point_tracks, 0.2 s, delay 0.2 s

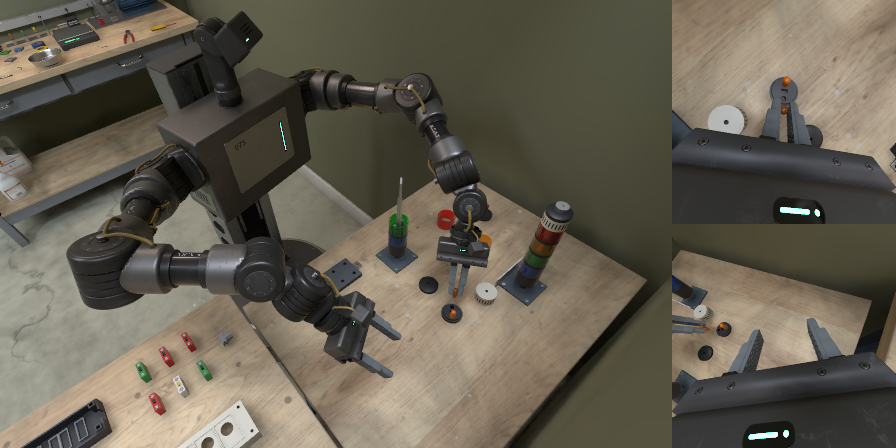R 97 234 693, 75 58 31, -30 72 -62, 62. L 287 156 915, -7 96 27, -96 -14 23, 11. Base. Camera 862, -8 -67 -73
0: (338.8, 318.5, 0.656)
1: (392.9, 331.7, 0.719)
2: (383.1, 373.8, 0.668)
10: (462.9, 240.8, 0.883)
11: (448.2, 287.2, 0.919)
12: (461.4, 289.4, 0.911)
base: (0.000, 0.000, 0.000)

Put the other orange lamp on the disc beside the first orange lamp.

0: (338.9, 318.4, 0.656)
1: (392.9, 331.6, 0.719)
2: (383.2, 373.8, 0.668)
10: (461.5, 249.0, 0.877)
11: (449.1, 295.7, 0.911)
12: (457.8, 297.3, 0.907)
